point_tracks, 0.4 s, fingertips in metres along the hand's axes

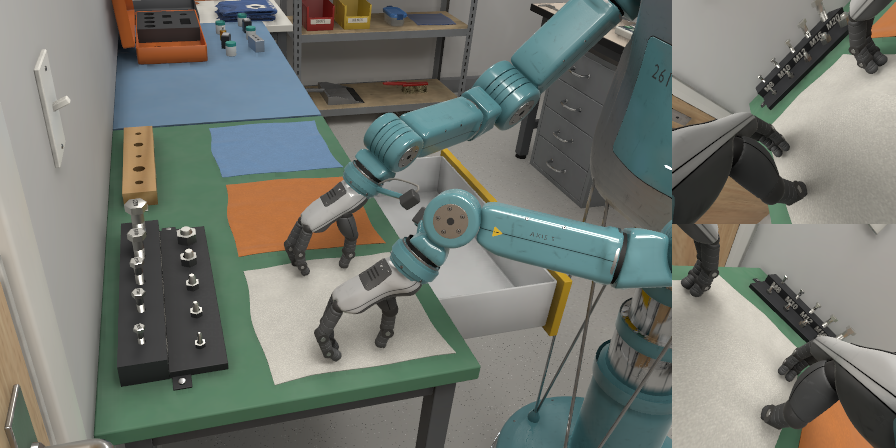R -19 63 1014, -4 85 53, -97 10 -24, 49, tips 15 15 124, 21 78 125, 4 79 125. L 29 160 860, -4 85 53, 97 -10 24, 50, tips 15 -15 124, 21 -79 125, 4 -80 125. Base. Camera 1430, 4 -85 -53
0: (325.3, 196.8, 0.951)
1: (343.8, 259.7, 1.022)
2: (301.8, 264.8, 1.006)
3 thumb: (0.015, 0.015, 0.124)
4 index: (0.021, 0.078, 0.125)
5 middle: (0.004, 0.079, 0.125)
10: (362.3, 269.9, 0.797)
11: (381.3, 337.9, 0.868)
12: (331.9, 345.5, 0.852)
13 thumb: (0.015, -0.015, 0.124)
14 index: (0.021, -0.079, 0.125)
15 middle: (0.004, -0.080, 0.125)
base: (0.000, 0.000, 0.000)

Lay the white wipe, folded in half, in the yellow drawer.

0: (324.9, 200.9, 0.954)
1: (343.5, 263.3, 1.026)
2: (301.5, 268.5, 1.009)
3 thumb: (0.016, 0.015, 0.124)
4 index: (0.021, 0.079, 0.125)
10: (361.8, 274.9, 0.801)
11: (380.7, 342.1, 0.873)
12: (331.7, 349.8, 0.856)
